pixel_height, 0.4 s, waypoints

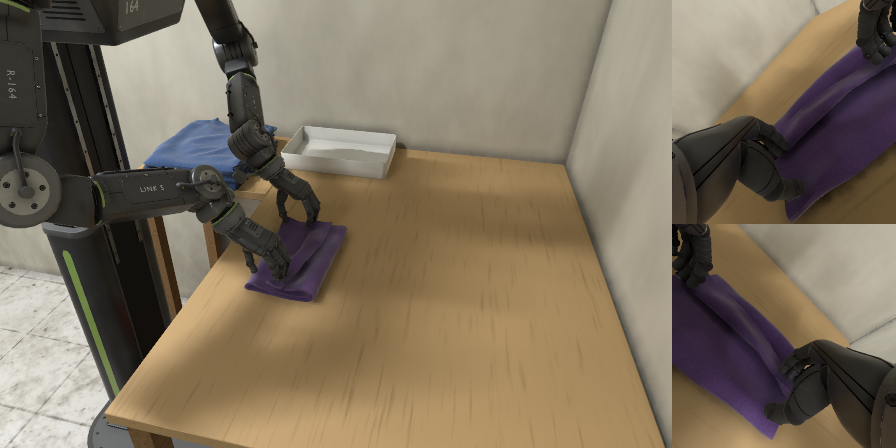R -130 576 740, 5 100 -1, 98 -5 -19, 41, tips 12 13 105, 18 66 105, 3 67 105, -11 67 102, -23 69 92. L -84 576 917, 5 100 -1, -95 6 29, 41, tips 12 -12 104, 17 -66 105, 3 -66 105, -10 -67 102, -23 -68 92. Base. Camera 612, 0 54 84, 100 0 0

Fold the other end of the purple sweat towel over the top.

R266260054501500506501t500500500i500500500r500500500l500500500 L296212055502500506501t500500500i500500500m500500500r500500500l500500500 B500500500
